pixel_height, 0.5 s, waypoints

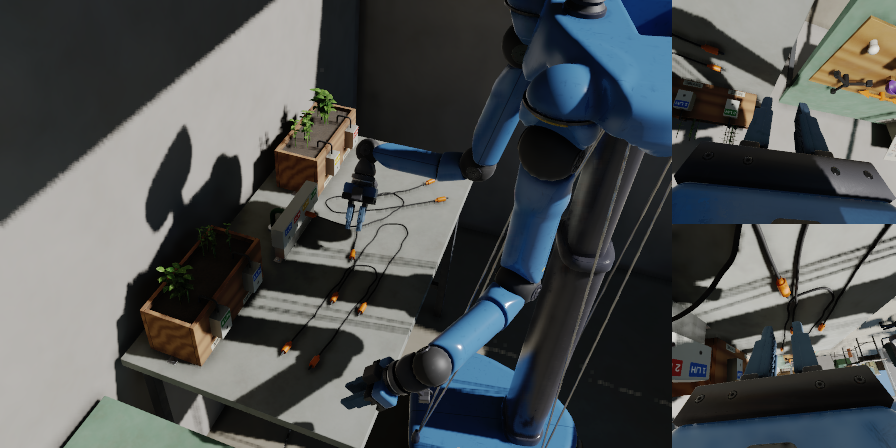R 60 1249 1414, -19 78 -60, 95 0 -30, 22. L 40 1181 792, -68 71 18, -26 0 -97, 30. Base. Camera 1350, 0 66 75, 100 -1 0

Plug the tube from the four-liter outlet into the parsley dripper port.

R355226099500489500500 L350394168 B500500500
